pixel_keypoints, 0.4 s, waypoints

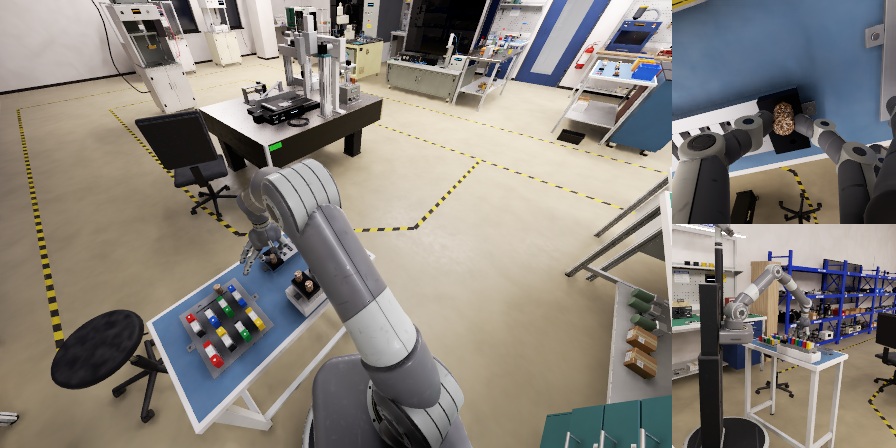R -255 126 895, 0 70 71, -88 34 -34, 18, tips 0 -22 176, 30 110 168, 0 19 177, -30 110 168. Base. Camera 810, 0 -70 -72

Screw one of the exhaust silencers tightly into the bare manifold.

R429516499438547488433544509t500518492i500488507m500477490r500487507 B500500500
